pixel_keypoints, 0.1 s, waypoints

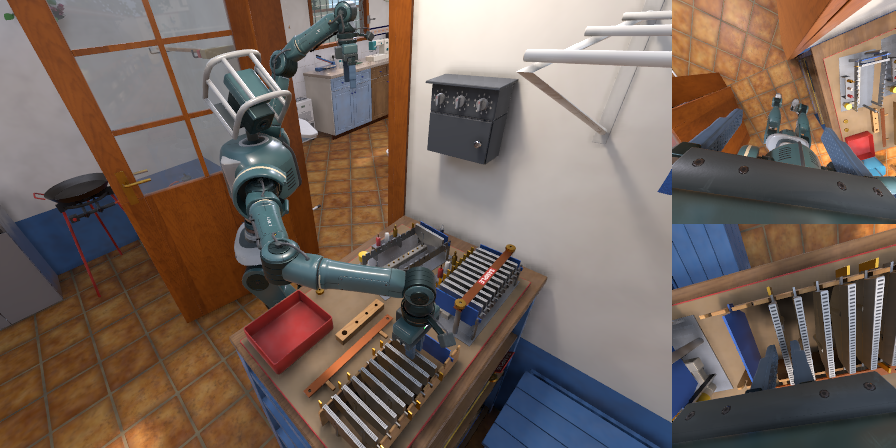R 184 295 749, 8 82 56, -73 43 -53, 19. L 50 -515 1144, 9 82 57, 14 55 -82, 110. Base. Camera 1683, -9 -82 -57

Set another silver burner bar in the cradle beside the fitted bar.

R579642512581683511571699511 L511230500 B499500500
